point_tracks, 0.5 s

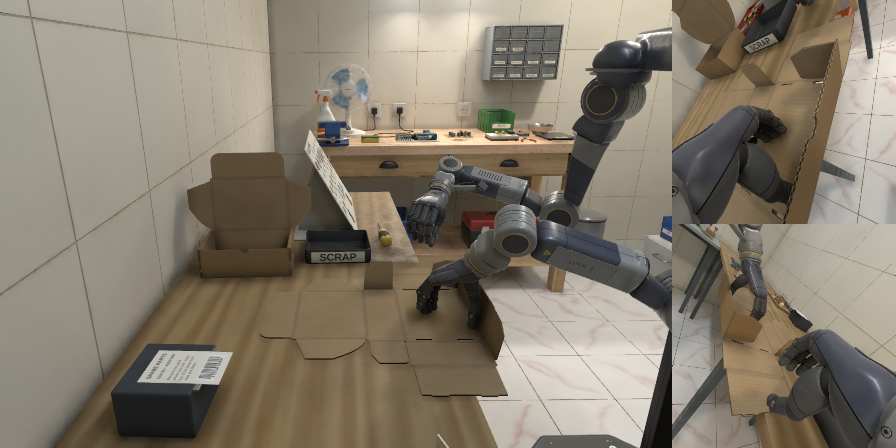R 231 39 1179, -22 97 -10, -43 -19 -88, 42, tips 15 19 124, 21 75 125, 4 75 125, -12 75 122, -27 77 109. L 228 177 938, 0 95 32, 69 24 -68, 75, tips 15 -1 124, 21 -91 125, 4 -92 125, -12 -92 122, -27 -92 108. Base. Camera 1289, -1 -95 -32
0: (437.3, 192.3, 1.191)
1: (430.8, 240.8, 1.206)
2: (424.5, 236.8, 1.151)
3: (0.015, 0.019, 0.124)
4: (0.021, 0.075, 0.125)
5: (0.004, 0.075, 0.125)
6: (-0.012, 0.075, 0.122)
7: (-0.027, 0.077, 0.109)
10: (455.2, 256.3, 0.899)
11: (471.3, 321.5, 0.905)
12: (430.1, 303.9, 0.970)
13: (0.015, -0.001, 0.124)
14: (0.021, -0.091, 0.125)
15: (0.004, -0.092, 0.125)
16: (-0.012, -0.092, 0.122)
17: (-0.027, -0.092, 0.108)
base: (0.000, 0.000, 0.000)

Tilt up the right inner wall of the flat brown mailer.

0: (441.5, 192.6, 1.204)
1: (435.4, 240.5, 1.219)
2: (429.5, 236.8, 1.165)
10: (454.4, 263.5, 0.905)
11: (472.9, 328.1, 0.908)
12: (431.4, 311.2, 0.975)
13: (0.013, -0.004, 0.124)
15: (0.005, -0.100, 0.128)
17: (-0.027, -0.094, 0.108)
